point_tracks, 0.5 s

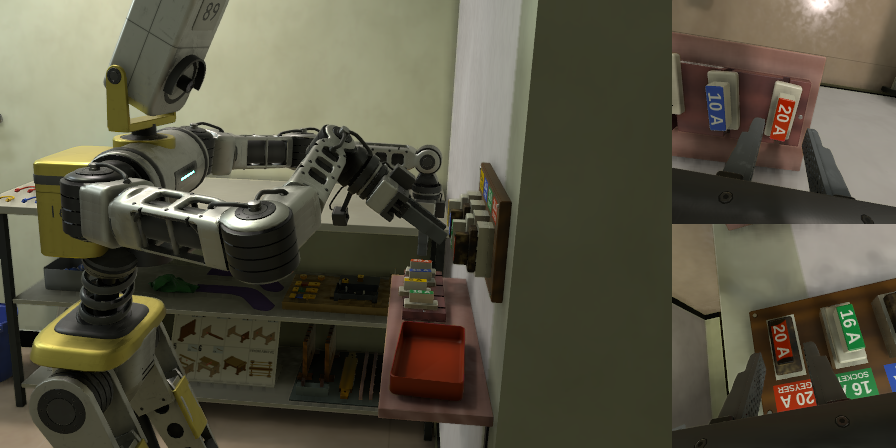R 158 10 1103, 80 60 7, 11 -26 96, 38. L 204 55 1659, -2 96 26, 19 -26 95, 38. Camera 576, 2 -96 -27
0: (375.3, 183.2, 1.094)
1: (436.9, 234.7, 1.075)
2: (435.7, 224.6, 1.131)
10: (424.9, 196.5, 1.628)
11: (422.8, 242.8, 1.687)
12: (421.1, 249.9, 1.632)

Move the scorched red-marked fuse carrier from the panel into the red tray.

0: (385.3, 190.6, 1.095)
1: (446.9, 242.4, 1.076)
2: (445.2, 231.9, 1.132)
10: (424.4, 204.7, 1.632)
11: (422.3, 250.6, 1.691)
12: (420.6, 257.9, 1.636)
